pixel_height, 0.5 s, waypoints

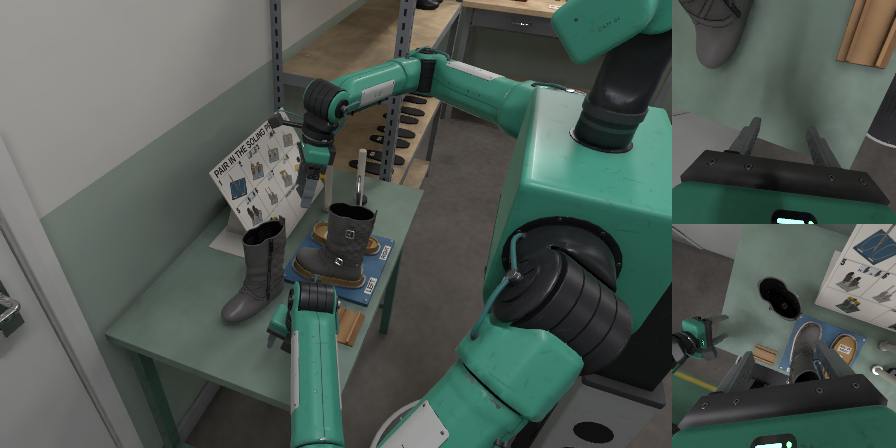R -46 592 847, -21 97 -11, -16 8 98, 90. L -66 830 597, -25 95 18, 91 30 -30, 67. Base. Camera 906, 3 63 78, 100 -4 0

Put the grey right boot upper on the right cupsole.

R254220254497439515500 L287349075500500500500 B500500500
